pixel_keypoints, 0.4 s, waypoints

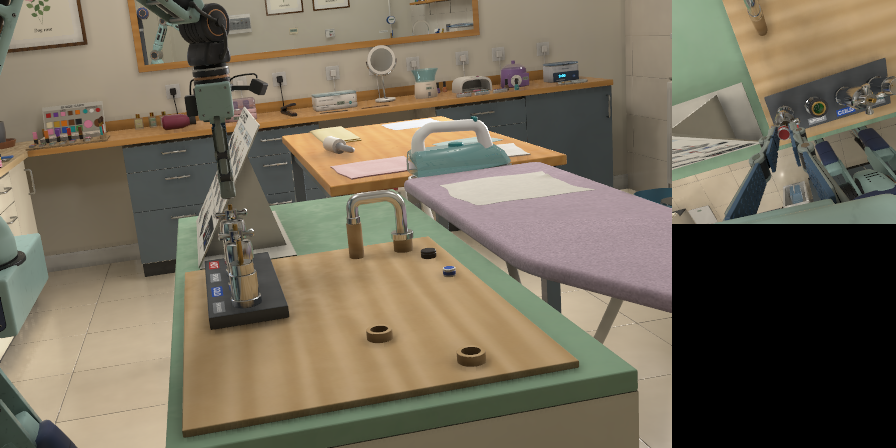R -195 -71 1438, 11 96 24, 13 23 -96, 19. Base. Camera 436, -10 -96 -24

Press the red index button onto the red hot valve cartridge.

R381342500391440497391445503 B500500500
